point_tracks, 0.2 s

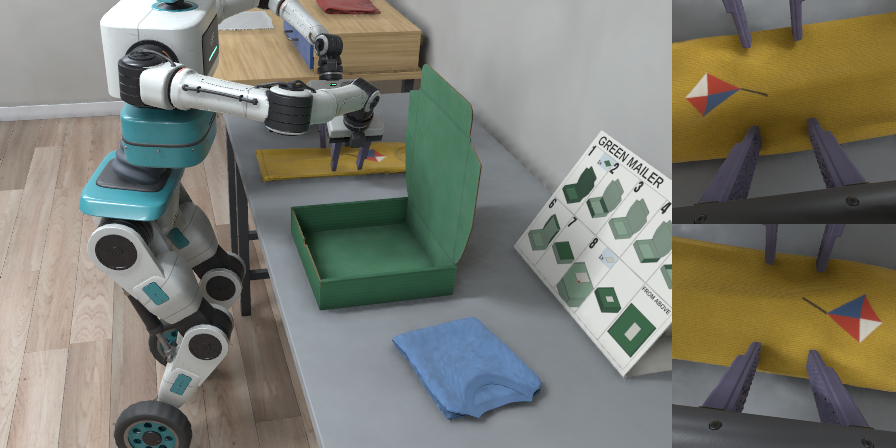R 27 -151 1852, -13 53 84, 98 -8 19, 55. L -1 -218 1965, 7 100 5, -98 8 -20, 56. Base. Camera 824, 3 -87 -50
0: (352.6, 133.2, 1.751)
1: (331.1, 164.1, 1.845)
2: (360.1, 162.3, 1.859)
10: (331.3, 97.0, 1.959)
11: (320.7, 142.7, 1.957)
12: (348.1, 141.1, 1.973)
base: (0.000, 0.000, 0.000)

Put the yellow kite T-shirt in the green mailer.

0: (352.7, 133.0, 1.751)
1: (331.2, 163.9, 1.844)
2: (360.2, 162.1, 1.859)
10: (331.0, 97.2, 1.960)
11: (321.0, 142.8, 1.959)
12: (347.4, 141.3, 1.973)
